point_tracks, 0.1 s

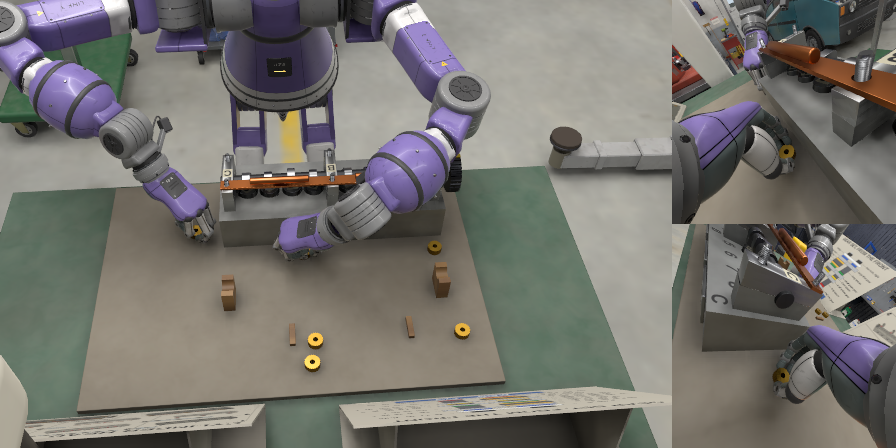R -266 10 1274, -1 65 76, 82 44 -37, 19, tips 16 32 123, 24 66 125, 6 66 124, -10 40 63. L -58 49 1241, 2 46 89, 99 8 -6, 19, tips 15 -31 123, 24 -66 125, 6 -65 124, -10 -41 62. Base. Camera 1001, 1 -65 -76
0: (183.5, 183.6, 1.183)
1: (185.9, 223.5, 1.281)
2: (201.3, 232.7, 1.266)
3: (0.016, 0.032, 0.123)
4: (0.024, 0.066, 0.125)
5: (0.006, 0.066, 0.124)
6: (-0.010, 0.040, 0.063)
10: (299.4, 218.8, 1.134)
11: (314.2, 250.4, 1.239)
12: (293.0, 248.6, 1.242)
13: (0.015, -0.031, 0.123)
14: (0.024, -0.066, 0.125)
15: (0.006, -0.065, 0.124)
16: (-0.010, -0.041, 0.062)
base: (0.000, 0.000, 0.000)

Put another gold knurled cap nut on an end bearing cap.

0: (183.0, 181.3, 1.179)
1: (188.3, 223.2, 1.274)
2: (197.8, 228.9, 1.265)
3: (0.016, 0.037, 0.122)
4: (0.023, 0.061, 0.124)
5: (0.006, 0.062, 0.123)
6: (-0.010, 0.040, 0.060)
10: (299.2, 217.1, 1.131)
11: (310.2, 248.5, 1.236)
12: (296.9, 247.4, 1.238)
13: (0.016, -0.036, 0.122)
14: (0.023, -0.062, 0.125)
15: (0.006, -0.063, 0.124)
16: (-0.010, -0.041, 0.060)
